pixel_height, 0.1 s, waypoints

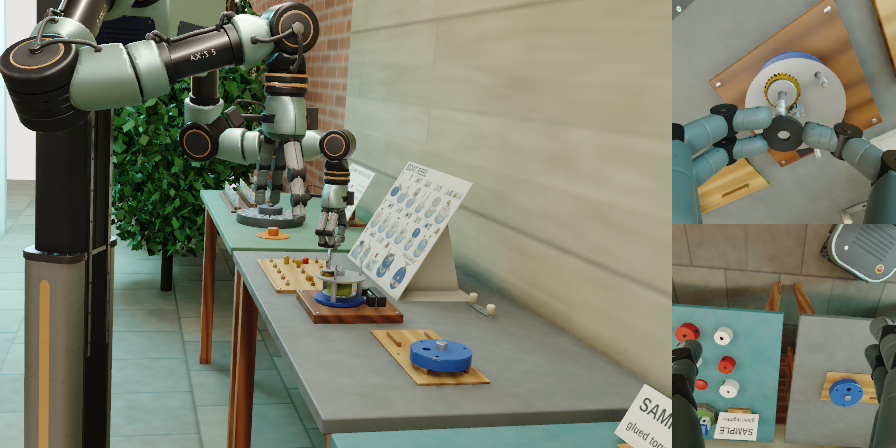R -63 170 1100, 3 100 0, -36 1 93, 126, tips 0 -75 146, 12 74 147, -12 74 147. L 20 371 1772, 2 100 -2, 36 1 93, 21, tips 0 21 130, 12 -16 130, -12 -19 131. Base. Camera 519, 1 18 98, 100 -7 0

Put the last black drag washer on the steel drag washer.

R281201349t500500500i500500500m500500500 L328255128502500502486t500497499i500501500m500504499 B500500500
